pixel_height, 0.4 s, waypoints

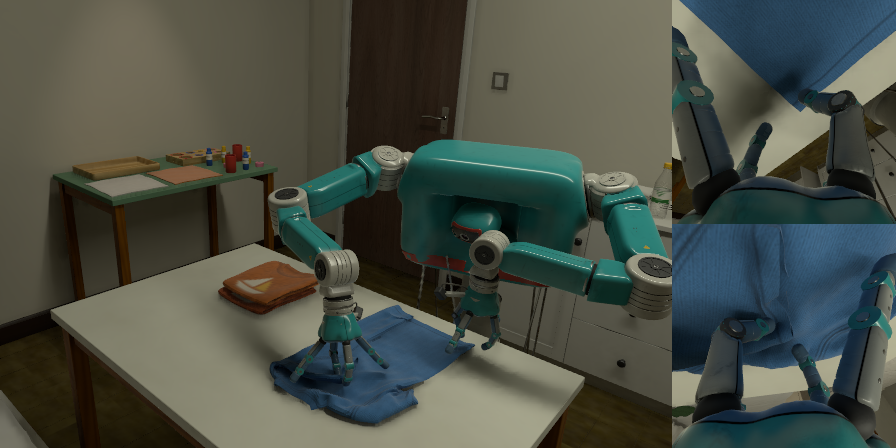R 32 628 894, 8 95 -29, 31 -30 -90, 30, tips 0 -22 123, 93 0 112, 0 22 123, -96 0 108. L 321 616 1028, -3 100 4, -70 -5 71, 43, tips 0 29 124, 96 0 109, 0 -28 124, -96 0 108. Base. Camera 655, 1 33 94, 100 -3 0

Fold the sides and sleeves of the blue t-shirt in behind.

R351392031510491505499t500500500i503500497m500500500r500500500 L472338040500500500501t500500500i500500500m500500500r500500501
